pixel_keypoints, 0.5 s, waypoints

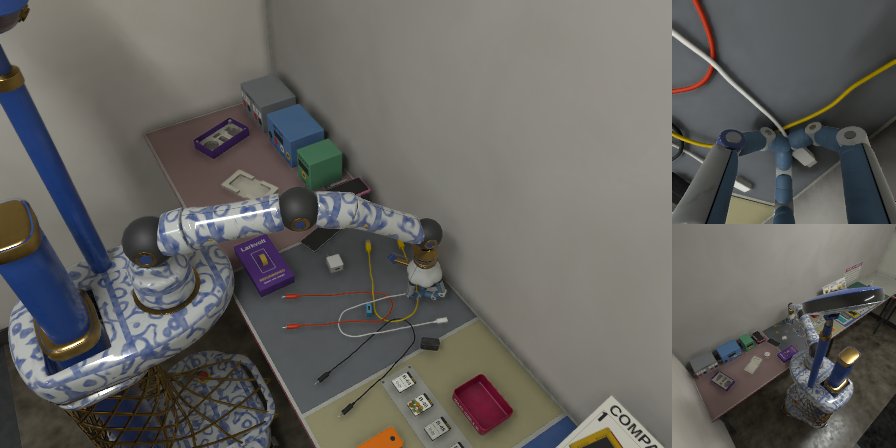R 237 194 1441, 8 68 73, 83 -45 32, 0, tips 0 0 131, 10 8 131, -9 5 130. Base. Camera 1180, 0 -69 -73

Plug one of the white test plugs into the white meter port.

R587564501580609499590600502t500518484i478485478m521488479 B500500500
